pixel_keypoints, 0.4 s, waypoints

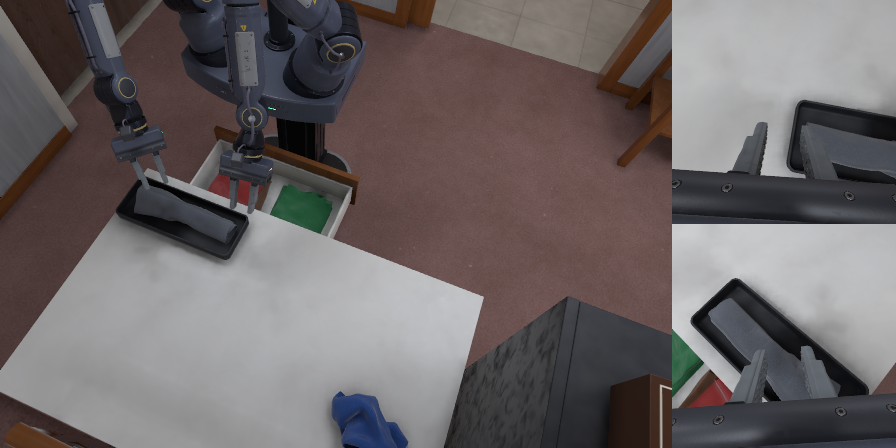R -433 -103 1145, 20 85 48, -91 34 -23, 34. L -220 -43 1124, -19 87 45, -96 -26 9, 33. Base. Camera 1940, 5 -47 -88

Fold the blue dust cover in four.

R299366498330432497307443497 L410402498395469497415477498 B500500500
